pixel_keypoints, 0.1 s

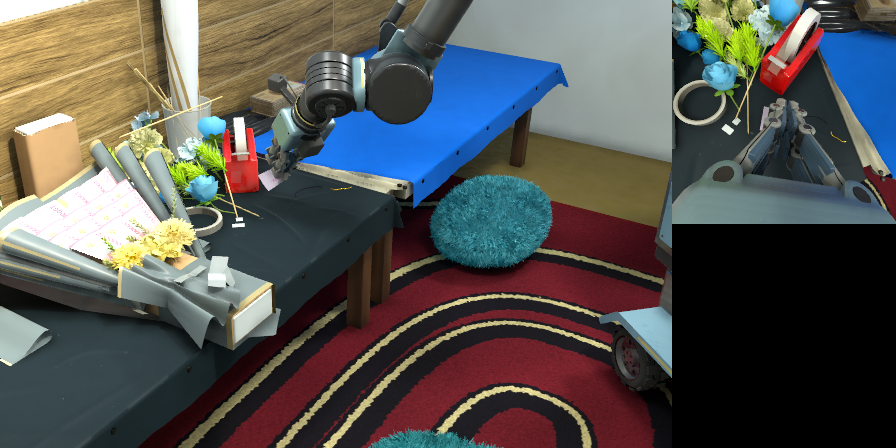R -100 -111 1411, -36 39 84, 84 -25 48, 3. Camera 677, 1 -88 -48

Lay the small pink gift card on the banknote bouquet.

R459339484426393482441388485
